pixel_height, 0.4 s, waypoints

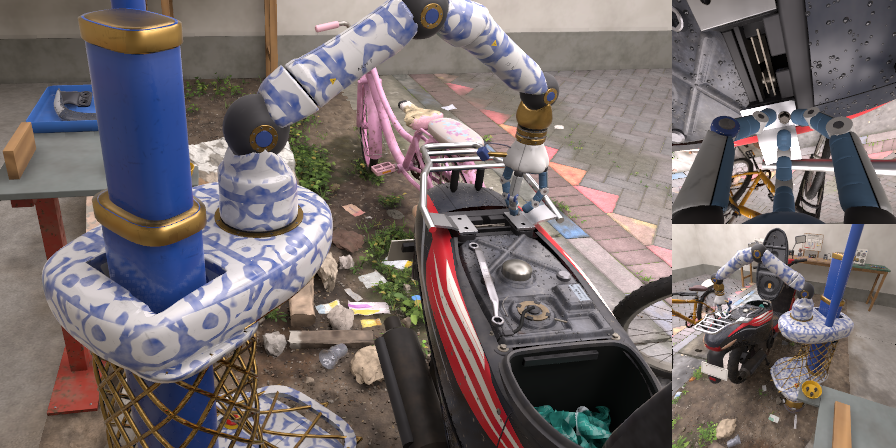R 405 645 1256, -1 100 0, 53 1 85, 21, tips 0 -19 147, 15 9 146, -16 9 147. Base. Camera 705, 1 49 87, 100 -3 0

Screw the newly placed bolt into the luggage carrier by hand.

R516204061502389500499i500500500m500499500 B500500500
